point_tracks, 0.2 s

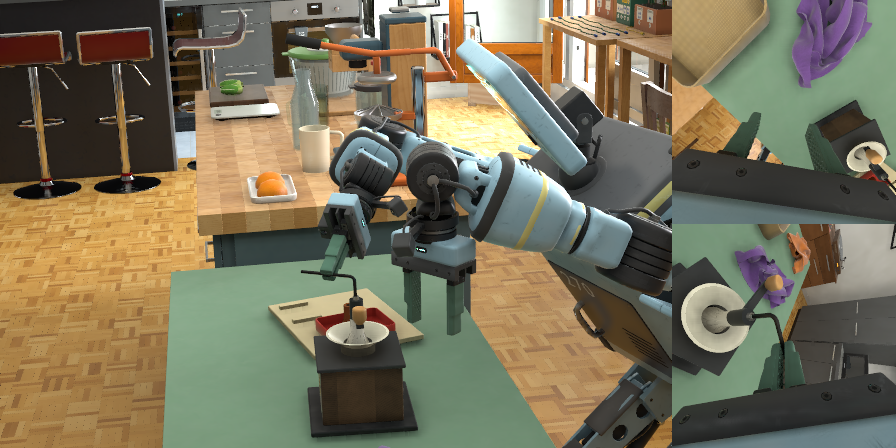R -11 74 1802, -31 73 -60, -22 -67 -70, 4. L 134 130 1536, 4 96 29, -72 -18 67, 60. Base. Camera 1626, -4 -95 -30
0: (350.9, 214.9, 1.874)
1: (330.1, 274.1, 1.810)
2: (326.6, 264.4, 1.793)
10: (431.9, 234.7, 1.500)
11: (410.7, 311.2, 1.563)
12: (455.7, 325.0, 1.509)
base: (0.000, 0.000, 0.000)

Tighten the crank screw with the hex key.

0: (350.9, 218.1, 1.876)
1: (329.9, 276.7, 1.810)
2: (327.1, 268.8, 1.796)
10: (431.9, 234.6, 1.501)
11: (410.8, 311.2, 1.563)
12: (455.6, 325.0, 1.509)
